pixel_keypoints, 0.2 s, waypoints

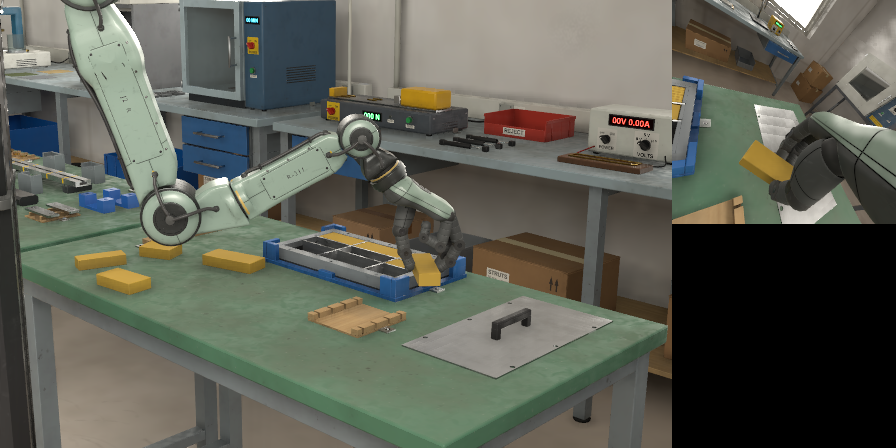R 159 67 1731, 0 97 25, 100 -1 5, 33, tips 19 30 148, 30 82 150, 8 82 149, -13 52 67. Base. Camera 624, 0 -97 -26

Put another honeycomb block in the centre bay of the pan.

R589457500577554500598554500t501515497i499492498m500494498r500500500 B500500554
